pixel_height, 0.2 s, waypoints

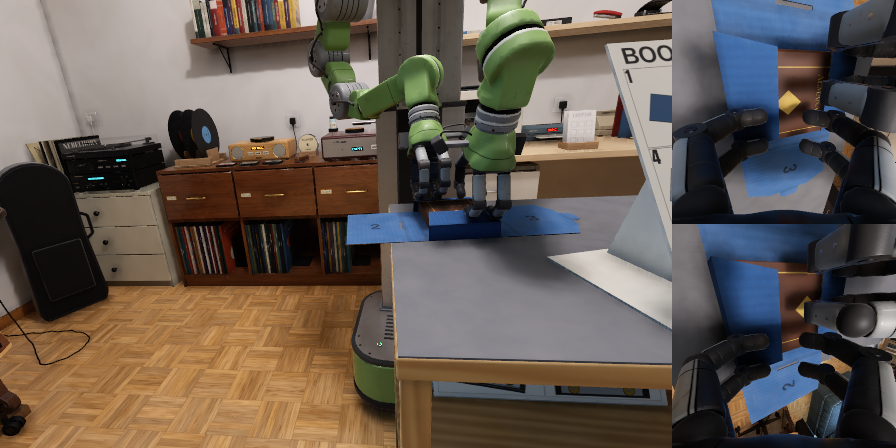R 168 186 644, -2 88 -47, -5 -47 -88, 29, tips 18 -22 130, 18 23 131, -18 23 131, -18 -23 131. L 230 190 588, -2 94 34, 7 -34 94, 34, tips 18 26 131, 18 -24 130, -18 -24 130, -18 25 130. Base. Camera 229, -2 33 94, 100 7 0

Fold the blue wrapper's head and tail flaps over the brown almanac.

R429199039500500500502t500499501i500500500m500500500r500501500 L472204041496499516506t500503500i500495500m500493501r500504500 B500500500
